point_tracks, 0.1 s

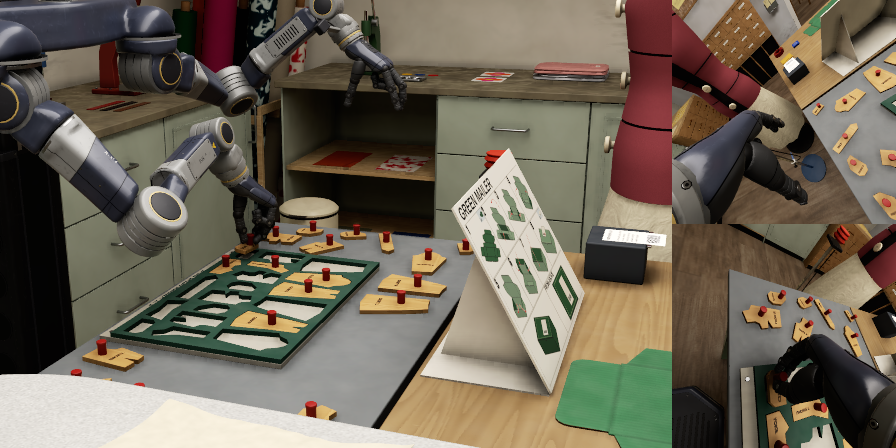R -176 26 1874, -12 97 23, 83 -3 56, 8, tips 16 35 125, 24 58 125, 7 57 125, -10 40 63, -21 39 57. L 82 -265 2004, 1 96 29, -93 -10 34, 96, tips 15 12 123, 23 -106 124, 6 -106 125, -10 -40 66, -21 -39 60. Base. Camera 612, -1 -96 -29
0: (254.9, 178.3, 1.846)
1: (243.3, 235.7, 1.866)
2: (255.1, 235.2, 1.882)
3: (0.016, 0.035, 0.125)
4: (0.024, 0.058, 0.125)
5: (0.007, 0.057, 0.125)
6: (-0.010, 0.040, 0.063)
7: (-0.021, 0.039, 0.057)
10: (372.6, 46.9, 1.969)
11: (347.5, 101.0, 2.024)
12: (397.6, 103.7, 1.984)
13: (0.015, 0.012, 0.123)
14: (0.023, -0.106, 0.124)
15: (0.006, -0.106, 0.125)
16: (-0.010, -0.040, 0.066)
17: (-0.021, -0.039, 0.060)
base: (0.000, 0.000, 0.000)

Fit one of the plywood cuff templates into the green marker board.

0: (253.1, 179.5, 1.852)
1: (244.4, 237.5, 1.868)
2: (253.0, 237.1, 1.879)
3: (0.016, 0.039, 0.124)
4: (0.024, 0.056, 0.125)
5: (0.007, 0.054, 0.124)
6: (-0.010, 0.041, 0.063)
7: (-0.021, 0.039, 0.056)
17: (-0.021, -0.040, 0.061)
